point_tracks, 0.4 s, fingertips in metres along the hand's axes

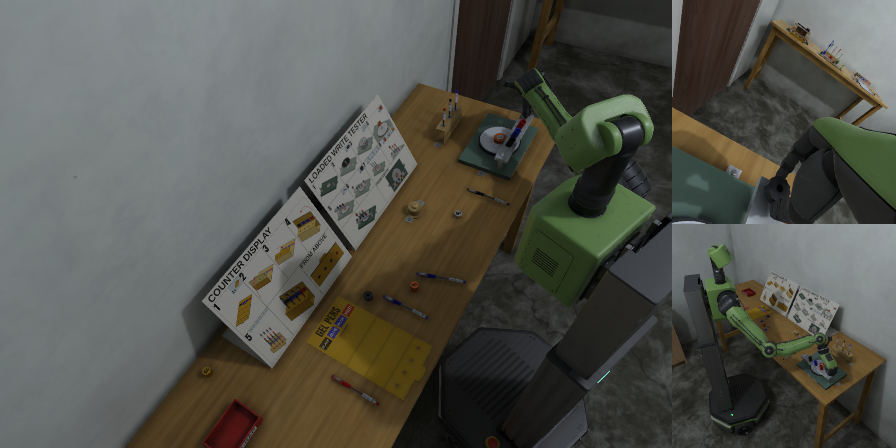R 674 -396 1688, 11 59 80, 63 -66 40, 13, tips 11 26 125, 19 62 126, 7 45 69, -10 41 61. Base. Camera 1294, -11 -59 -80
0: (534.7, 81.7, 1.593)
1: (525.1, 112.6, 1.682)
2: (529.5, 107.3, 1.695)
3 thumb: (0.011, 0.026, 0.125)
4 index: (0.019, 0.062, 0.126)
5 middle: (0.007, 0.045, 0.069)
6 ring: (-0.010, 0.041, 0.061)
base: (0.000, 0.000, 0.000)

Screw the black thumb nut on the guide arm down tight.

0: (534.6, 81.7, 1.592)
1: (524.6, 113.1, 1.680)
2: (529.8, 106.8, 1.696)
3 thumb: (0.017, 0.021, 0.124)
4 index: (0.016, 0.068, 0.125)
